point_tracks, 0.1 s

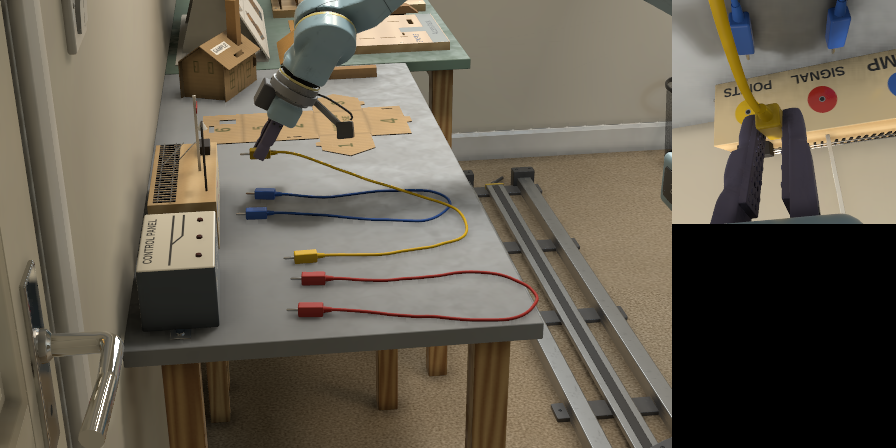R -106 -106 1596, -47 82 32, 10 41 -91, 13. Camera 651, -2 -91 -42
0: (299.6, 76.0, 1.558)
1: (260.3, 144.8, 1.611)
2: (261.2, 152.8, 1.581)

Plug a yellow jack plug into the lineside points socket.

0: (290.1, 70.0, 1.587)
1: (251.7, 139.0, 1.635)
2: (252.2, 143.8, 1.617)
